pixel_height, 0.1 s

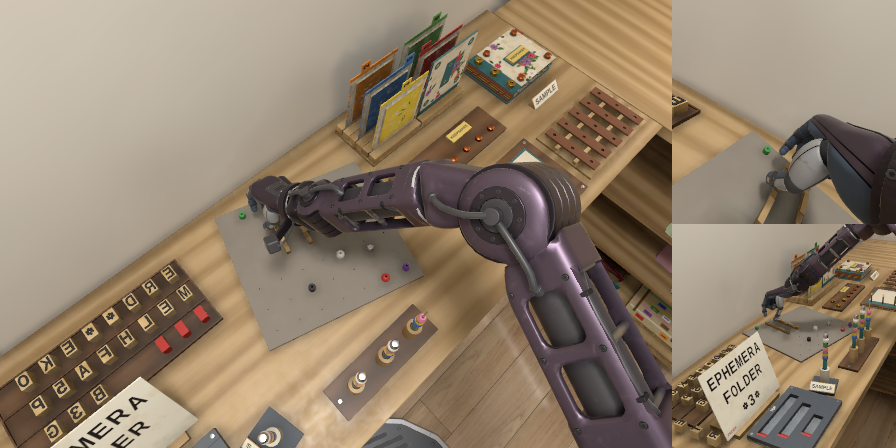R -113 675 338, -26 96 -2, -60 -15 78, 15, tips 13 20 105, 13 59 105, 5 36 62, -8 34 56, -18 33 50. Camera 737, 3 90 43, 100 -3 0

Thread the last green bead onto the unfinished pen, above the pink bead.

R252211055496505495499t500499500i500500500m500500500r499500499l500500500
